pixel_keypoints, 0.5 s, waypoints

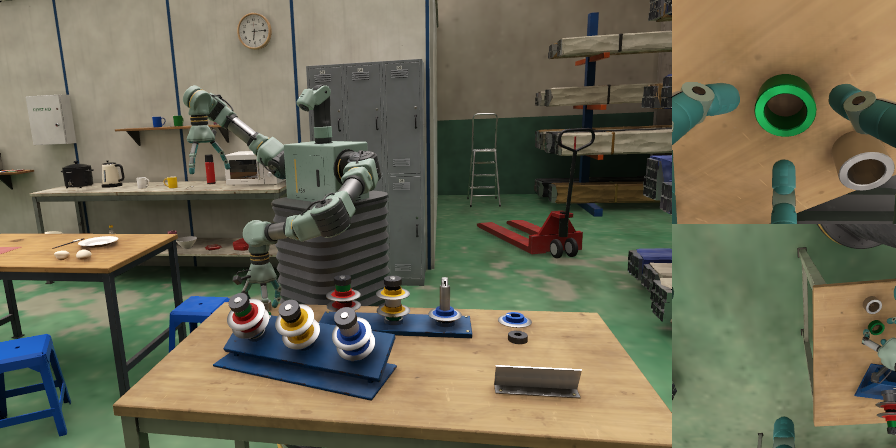R -470 -201 1874, 5 98 21, 70 12 -71, 142, tips 0 -82 147, 71 41 147, -71 41 147. L -228 264 1667, 5 98 22, -96 -1 26, 66, tips 0 41 147, 36 -20 147, -35 -21 147. Base. Camera 647, -5 -98 -21

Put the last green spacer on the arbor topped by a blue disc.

R365364500 L425580503419631501436634505t500487500i489506500m511506500 B500500500
